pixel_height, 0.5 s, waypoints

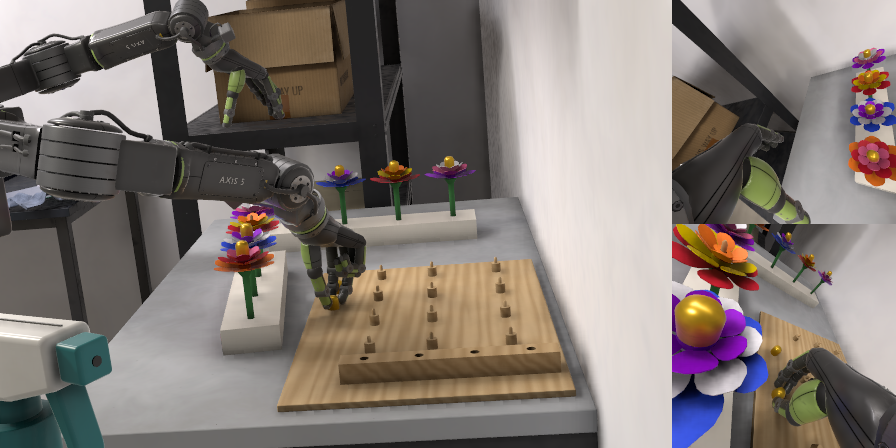R -52 453 1400, 1 100 -1, 53 0 85, 10, tips 15 34 124, 24 59 125, 6 59 125, -10 40 62, -21 39 56. L -185 247 1926, 0 100 0, -80 0 -60, 96, tips 15 12 123, 21 -106 124, 4 -106 125, -13 -107 122, -28 -104 102. Base. Camera 482, -2 24 97, 100 10 0

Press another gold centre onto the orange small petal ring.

R312246101500500500490t501513496i499493498m500492497r500500496l500501497 L252116236 B500500500
